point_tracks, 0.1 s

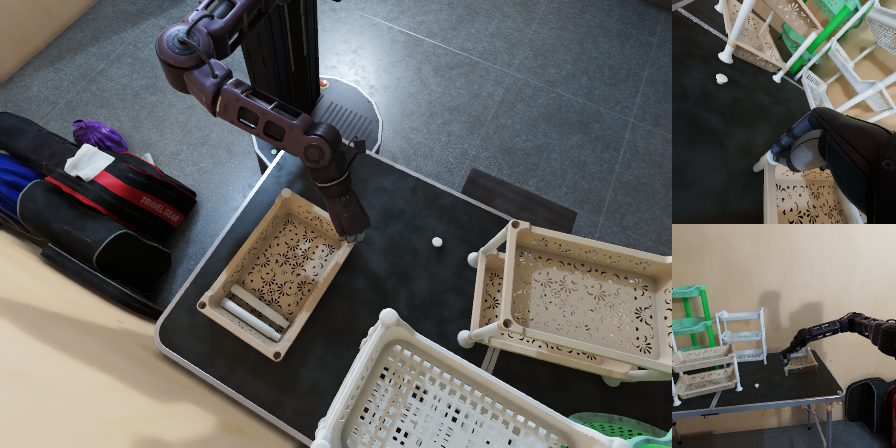R 38 15 766, 2 45 89, 52 76 -40, 0, tips 12 36 104, 20 41 105, 5 41 105, -8 34 53, -18 33 48. Camera 1475, 1 -39 -92
0: (355.7, 200.3, 0.659)
1: (351.5, 226.9, 0.770)
2: (356.9, 234.6, 0.762)
3: (0.012, 0.036, 0.104)
4: (0.020, 0.041, 0.105)
5: (0.005, 0.041, 0.105)
6: (-0.008, 0.034, 0.053)
7: (-0.018, 0.033, 0.048)

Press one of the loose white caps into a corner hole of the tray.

0: (356.8, 202.6, 0.662)
1: (352.3, 228.6, 0.773)
2: (357.8, 236.5, 0.765)
3: (0.014, 0.049, 0.098)
4: (0.018, 0.034, 0.102)
5: (0.004, 0.035, 0.101)
6: (-0.008, 0.034, 0.051)
7: (-0.017, 0.034, 0.047)
